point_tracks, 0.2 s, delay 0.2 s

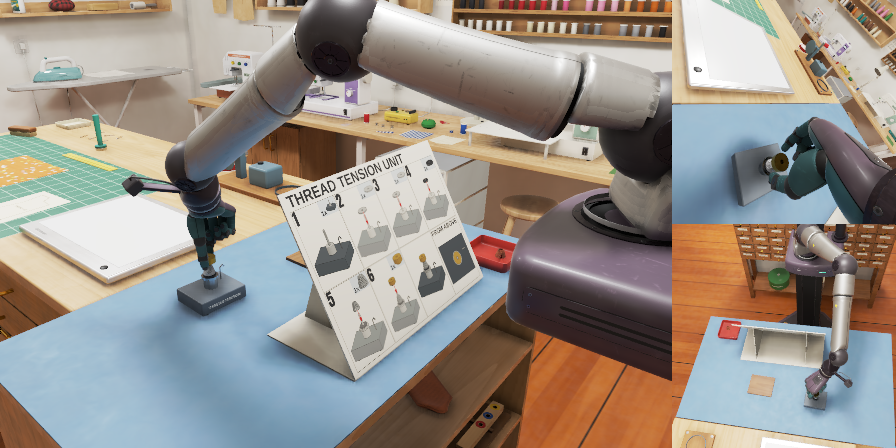R -237 59 1020, 1 92 39, -5 -39 92, 22, tips 16 21 124, 15 73 125, 7 43 72, -10 40 62, -22 40 56. Base. Camera 546, -1 -92 -39
0: (199.6, 193.5, 0.973)
1: (204.5, 259.8, 1.000)
2: (208.3, 249.8, 1.039)
3: (0.016, 0.021, 0.124)
4: (0.015, 0.073, 0.125)
5: (0.007, 0.043, 0.072)
6: (-0.010, 0.040, 0.062)
7: (-0.022, 0.040, 0.056)
base: (0.000, 0.000, 0.000)

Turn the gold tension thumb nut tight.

0: (199.6, 195.2, 0.970)
1: (215.1, 259.0, 1.007)
2: (198.5, 253.8, 1.028)
4: (0.014, 0.073, 0.125)
5: (0.006, 0.043, 0.074)
6: (-0.010, 0.040, 0.065)
7: (-0.021, 0.039, 0.058)
